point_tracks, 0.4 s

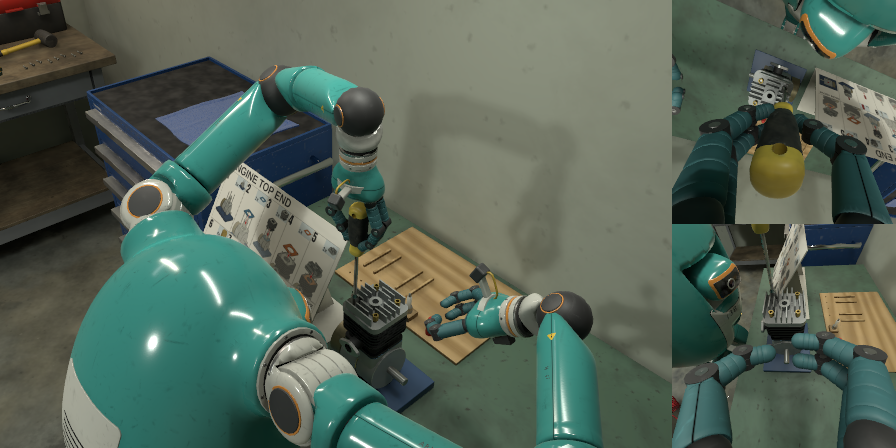R 170 149 1020, -59 10 80, 71 -41 57, 16, tips 0 -17 129, 12 16 130, -12 16 131. L 35 21 1049, 0 79 61, -85 -32 43, 17, tips 0 17 145, 12 -18 146, -12 -17 146. Base. Camera 1017, 0 -80 -60
0: (495.6, 314.9, 0.924)
1: (430.9, 318.6, 1.010)
2: (444.2, 308.0, 1.031)
3: (0.000, -0.017, 0.129)
4: (0.012, 0.016, 0.130)
5: (-0.012, 0.016, 0.131)
10: (357.0, 176.1, 0.976)
11: (346.4, 231.8, 1.057)
12: (365.3, 239.1, 1.041)
13: (0.000, 0.017, 0.145)
14: (0.012, -0.018, 0.146)
15: (-0.012, -0.017, 0.146)
base: (0.000, 0.000, 0.000)

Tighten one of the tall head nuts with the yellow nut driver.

3: (0.000, -0.018, 0.129)
5: (-0.012, 0.016, 0.130)
10: (357.0, 176.0, 0.976)
11: (345.3, 231.4, 1.058)
12: (366.5, 239.4, 1.041)
13: (0.000, 0.020, 0.145)
14: (0.012, -0.021, 0.146)
15: (-0.012, -0.020, 0.146)
